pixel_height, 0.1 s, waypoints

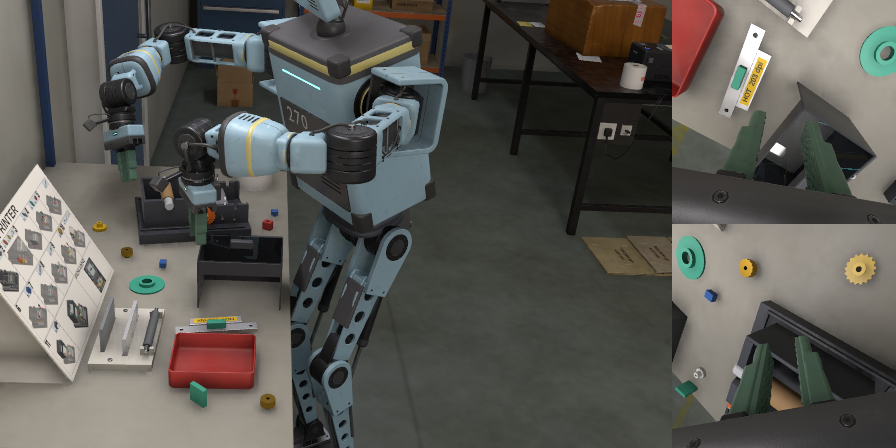R -464 813 1866, 19 88 -43, -73 42 55, 21. L -231 764 1478, 1 100 0, -42 0 91, 32. Base. Camera 959, 3 44 90, 100 -7 0

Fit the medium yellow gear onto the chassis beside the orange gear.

R117173147499547469500 L197233196500501500500 B500500500
